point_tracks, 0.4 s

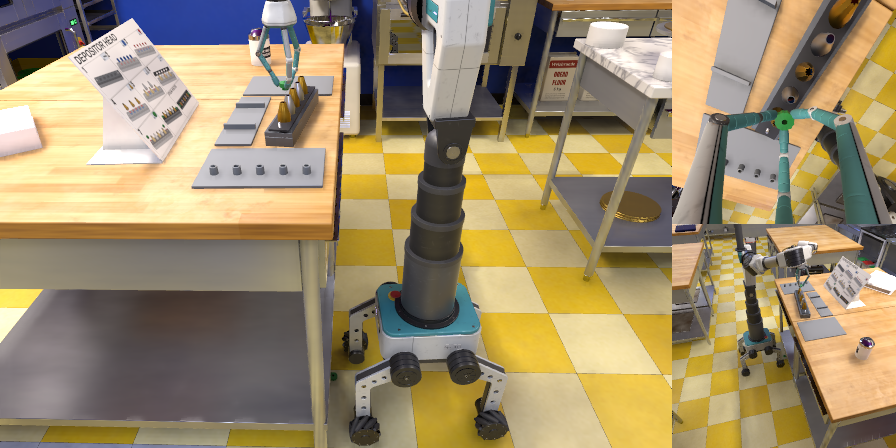R -137 -377 1266, 2 82 57, 99 6 -12, 23, tips 0 -18 199, 16 9 199, -16 10 199. Base. Camera 1438, -2 -83 -56
0: (279.6, 34.3, 1.198)
1: (275.6, 81.3, 1.269)
2: (291.5, 81.7, 1.264)
3: (0.000, -0.018, 0.199)
4: (0.016, 0.009, 0.199)
5: (-0.016, 0.010, 0.199)
base: (0.000, 0.000, 0.000)

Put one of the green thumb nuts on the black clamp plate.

0: (273.8, 60.3, 1.161)
1: (272.7, 107.6, 1.230)
2: (283.6, 107.7, 1.227)
3: (0.000, -0.005, 0.195)
4: (-0.001, -0.001, 0.193)
5: (0.000, 0.000, 0.193)
